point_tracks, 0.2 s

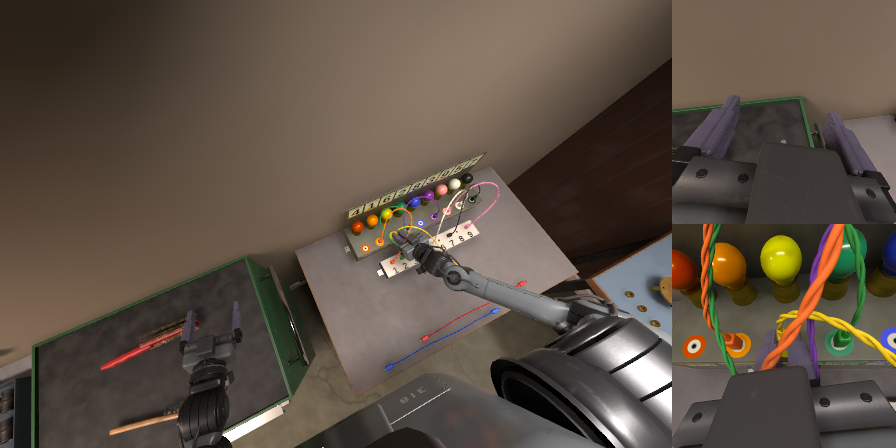R 239 43 930, -42 -40 81, 84 -50 19, 13. L -304 222 598, -27 -66 70, 96 -14 25, 94. Base. Head -25 68. Camera 987, 0 -37 -93
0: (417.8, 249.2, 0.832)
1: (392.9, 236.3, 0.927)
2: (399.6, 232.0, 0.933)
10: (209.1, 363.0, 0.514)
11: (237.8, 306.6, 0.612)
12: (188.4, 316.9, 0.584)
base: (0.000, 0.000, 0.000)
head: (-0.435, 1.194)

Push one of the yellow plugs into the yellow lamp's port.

0: (417.3, 250.5, 0.838)
1: (393.9, 237.2, 0.936)
2: (398.0, 234.6, 0.939)
10: (209.0, 363.1, 0.514)
11: (237.7, 306.7, 0.612)
12: (188.3, 317.0, 0.584)
head: (-0.433, 1.194)
